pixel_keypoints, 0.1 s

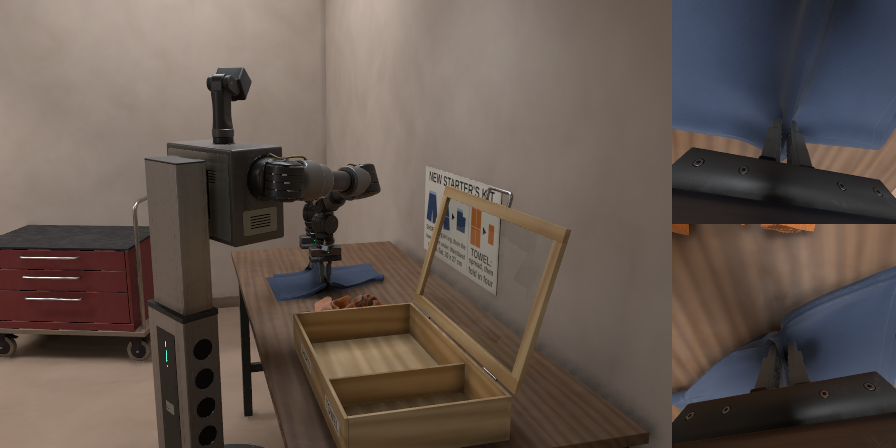R -39 200 2201, 0 98 22, -97 5 -23, 12. L -83 161 2381, 0 98 21, -97 5 -23, 9. Base. Camera 717, -1 -98 -22

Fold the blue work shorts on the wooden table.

R488522498492569497485570498 L478504498475549498480549497 B500500500
